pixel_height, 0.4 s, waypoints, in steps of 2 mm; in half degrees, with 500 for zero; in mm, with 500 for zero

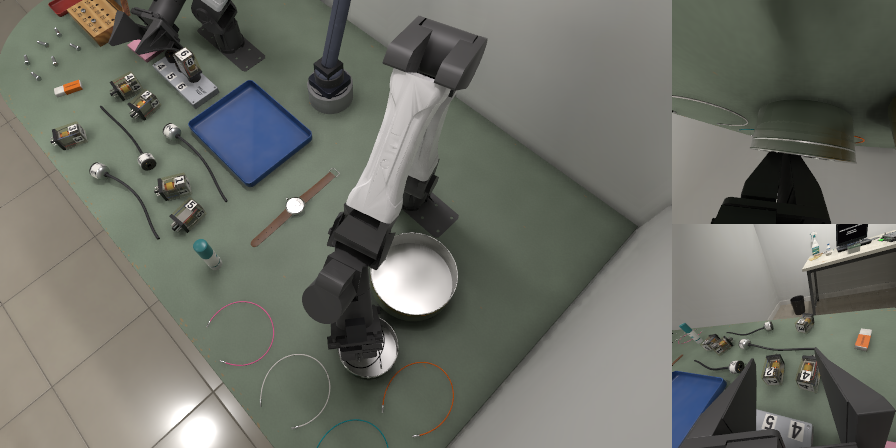R -482 678 752, -43 26 -87, -88 9 46, 75. L 2 769 120, 9 70 -71, 99 -1 11, 2. Camera 1593, -4 90 42, 100 5 0

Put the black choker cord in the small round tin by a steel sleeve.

L357352412499501499511
